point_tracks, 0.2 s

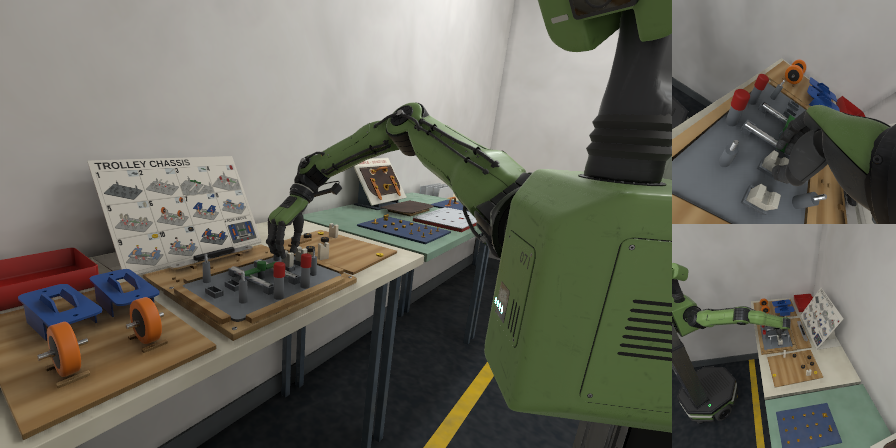R -124 67 923, -6 97 24, -64 15 -76, 25, tips 15 27 124, 24 67 126, 6 67 125, -10 40 65. Base. Camera 383, 6 -96 -26
0: (287.2, 202.8, 0.895)
1: (292.4, 247.8, 0.940)
2: (279.1, 251.5, 0.906)
3: (0.015, 0.027, 0.124)
4: (0.024, 0.067, 0.126)
5: (0.006, 0.067, 0.125)
6: (-0.010, 0.040, 0.065)
base: (0.000, 0.000, 0.000)

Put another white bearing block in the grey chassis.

0: (288.1, 185.6, 0.885)
1: (289.9, 232.3, 0.929)
2: (276.6, 234.5, 0.893)
5: (0.006, 0.068, 0.125)
6: (-0.010, 0.040, 0.066)
